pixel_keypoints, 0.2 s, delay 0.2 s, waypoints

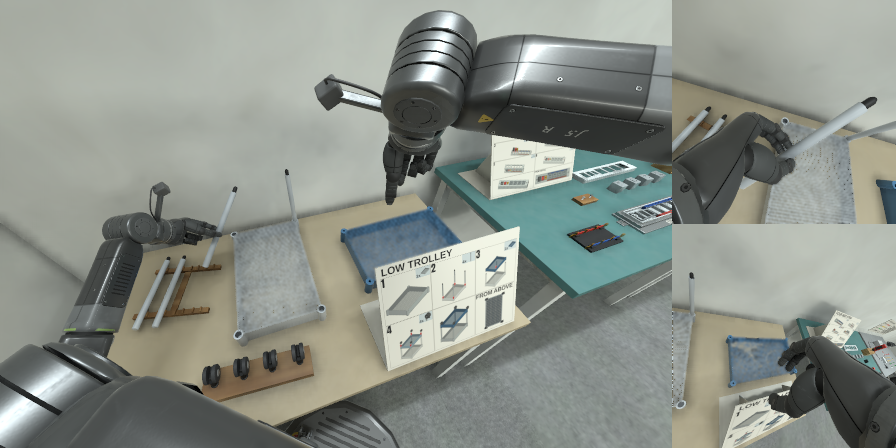R 102 -66 426, 0 71 71, 33 -67 67, 44, tips 15 17 124, 24 77 125, 6 76 125, -10 40 66, -21 39 60. L -360 27 725, 71 27 65, 61 22 -76, 12, tips 15 -34 124, 23 -61 125, 6 -61 125, -10 -43 56, -22 -42 51. Base. Head 19 45. Camera 725, 0 -70 -71

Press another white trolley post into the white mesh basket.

R571340499553460496560427504t500500500i500499500m500500500r500500500l500500500 L346499562390483556388479539t501485495i500507498m500506498r500500500l501500501 B500500500
